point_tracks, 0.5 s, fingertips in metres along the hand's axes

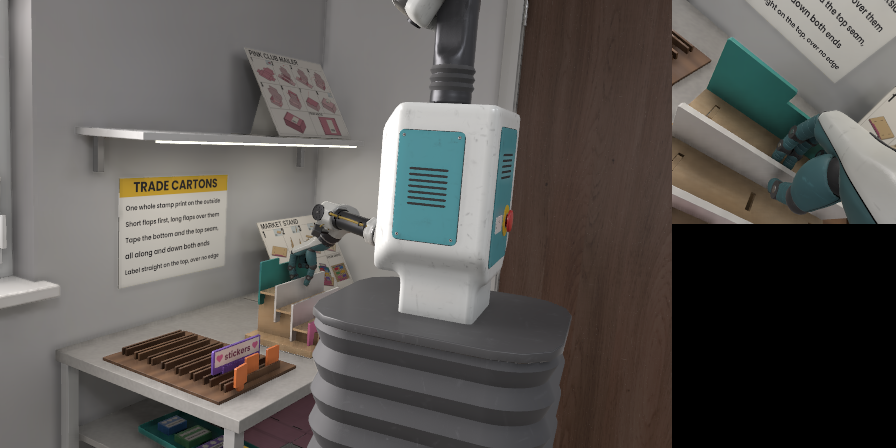R -97 158 1739, -10 98 18, -86 -18 49, 16, tips 15 32 125, 24 63 126, 6 62 125, -10 40 66, -21 40 59. Base. Camera 575, 6 -99 -15
0: (304.8, 237.6, 1.717)
1: (306.1, 280.4, 1.730)
2: (295.6, 277.6, 1.747)
3 thumb: (0.015, 0.032, 0.125)
4 index: (0.024, 0.063, 0.126)
5 middle: (0.006, 0.062, 0.125)
6 ring: (-0.010, 0.040, 0.066)
7 little: (-0.021, 0.040, 0.059)
base: (0.000, 0.000, 0.000)

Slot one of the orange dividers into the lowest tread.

0: (303.3, 217.9, 1.684)
1: (304.3, 261.8, 1.695)
2: (293.7, 259.2, 1.712)
4 index: (0.024, 0.062, 0.126)
7 little: (-0.022, 0.040, 0.058)
